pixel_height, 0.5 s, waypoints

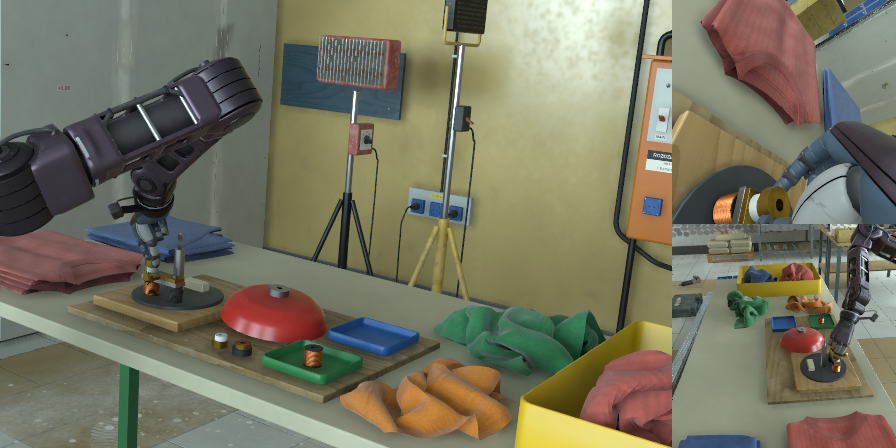R -295 402 1536, 23 96 14, -51 0 86, 9, tips 13 24 104, 13 56 105, 6 37 55, -8 33 50, -18 33 45. Base. Camera 505, 2 20 98, 100 -7 0

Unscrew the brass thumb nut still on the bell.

R150258101500469501491t501513496i502484495m500501497r500500499l500501498 B500500500
